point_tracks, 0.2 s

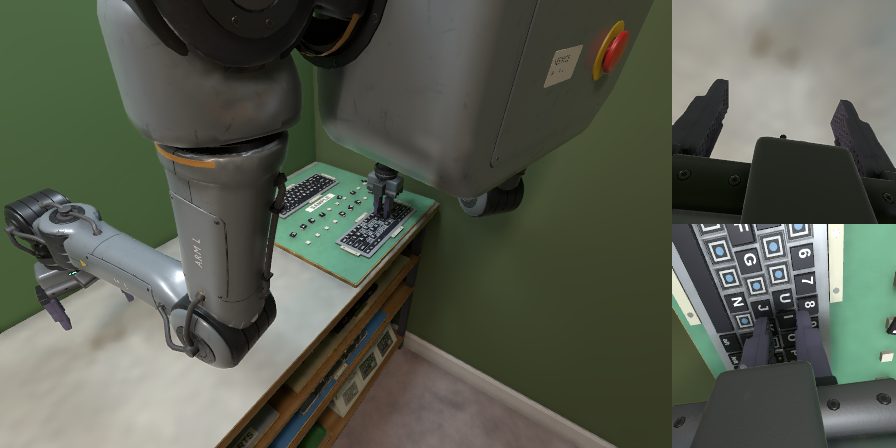R 142 -38 1031, 0 81 58, -81 -34 47, 23. L -453 157 642, 0 81 58, 76 -38 53, 94. Base. Camera 606, 0 -81 -58
0: (385.0, 175.3, 0.961)
1: (387.6, 212.8, 1.021)
2: (375.4, 208.2, 1.041)
10: (67.9, 258.1, 0.572)
11: (129.3, 291.0, 0.672)
12: (61.3, 321.4, 0.612)
base: (0.000, 0.000, 0.000)

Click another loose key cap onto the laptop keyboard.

0: (385.0, 175.3, 0.961)
1: (387.4, 212.8, 1.021)
2: (375.6, 208.2, 1.041)
10: (67.1, 257.7, 0.571)
11: (128.8, 290.8, 0.671)
12: (60.6, 321.1, 0.611)
